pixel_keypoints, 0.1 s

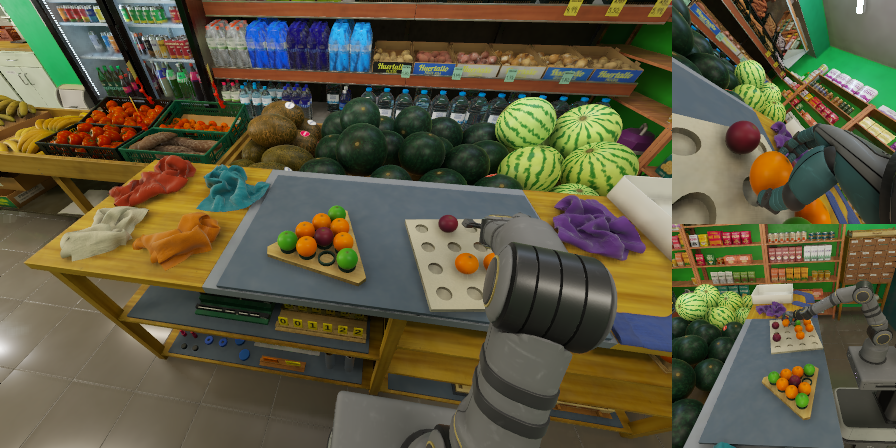R 473 30 698, 36 48 80, 75 -66 6, 46, tips 13 8 105, 17 68 105, 3 67 105. Base. Camera 577, 0 -73 -69

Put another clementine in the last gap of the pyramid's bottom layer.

R670467453655514462668494462t500511499i500493499m500496499 B500500500
